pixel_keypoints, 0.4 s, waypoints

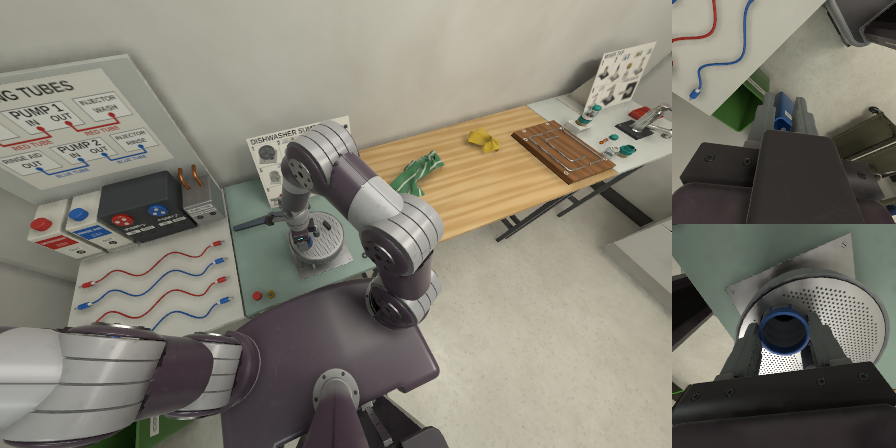R -116 58 789, -1 51 86, -18 -85 50, 54. L -546 300 519, 1 50 86, 86 44 -27, 23. Base. Camera 1687, 0 -51 -86

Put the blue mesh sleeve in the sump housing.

R462499512468537514465513507 L206691499271700499260683500 B500500500
